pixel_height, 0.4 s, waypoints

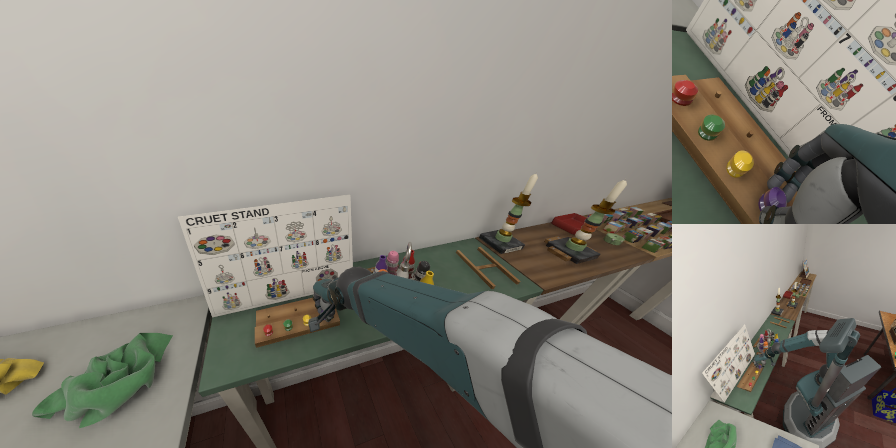R -27 526 365, 0 100 0, -46 0 89, 15, tips 15 32 124, 24 62 125, 6 61 125. Base. Camera 570, 0 55 83, 100 0 0

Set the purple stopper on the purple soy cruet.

R332295094500506500485t501511496i499494498m501493498 B500500500
